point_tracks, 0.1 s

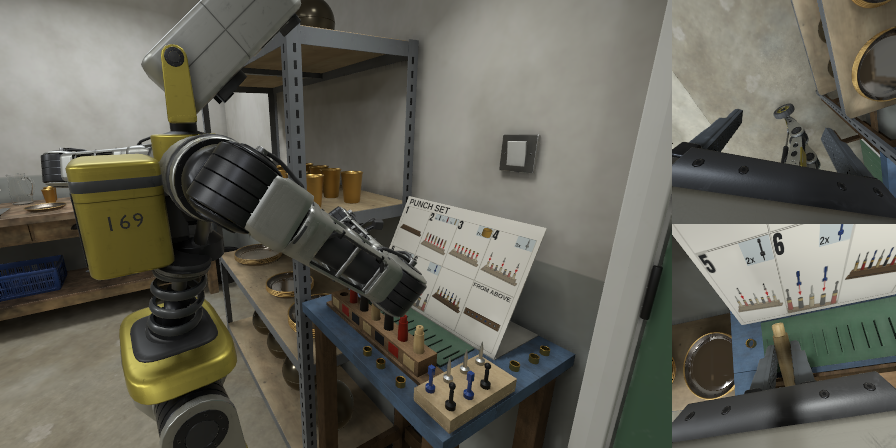R 102 142 922, 47 70 53, 54 24 -80, 20. L -449 50 1076, 1 96 28, 100 1 -8, 110. Base. Camera 482, -2 -96 -28
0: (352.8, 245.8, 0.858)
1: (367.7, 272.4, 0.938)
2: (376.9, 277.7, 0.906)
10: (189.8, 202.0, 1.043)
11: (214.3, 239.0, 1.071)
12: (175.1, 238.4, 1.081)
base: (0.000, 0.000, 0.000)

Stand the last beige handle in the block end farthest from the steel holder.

0: (343.7, 247.9, 0.850)
1: (365.6, 270.9, 0.926)
2: (370.2, 273.5, 0.911)
